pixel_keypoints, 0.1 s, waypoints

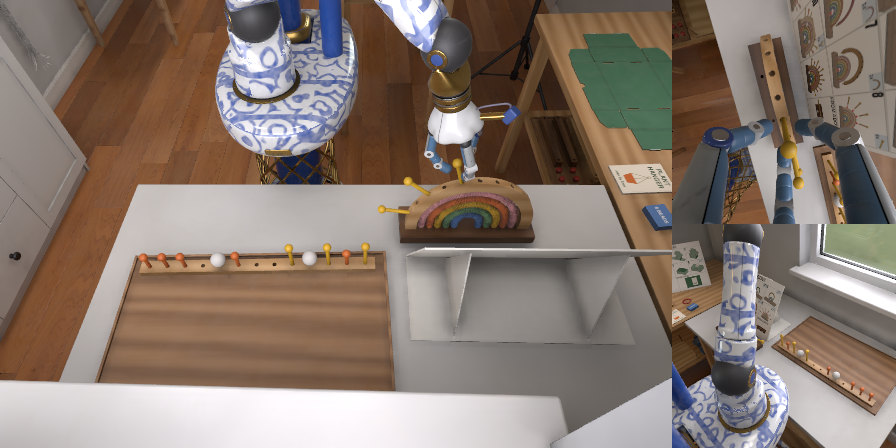R 234 -109 835, 29 60 74, -68 68 -28, 30, tips 0 -23 146, 20 11 146, -20 12 147. Base. Camera 836, -4 -59 -81

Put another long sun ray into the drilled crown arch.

R612312460628378465609407462t500496500i504502500m496502500 B500500500
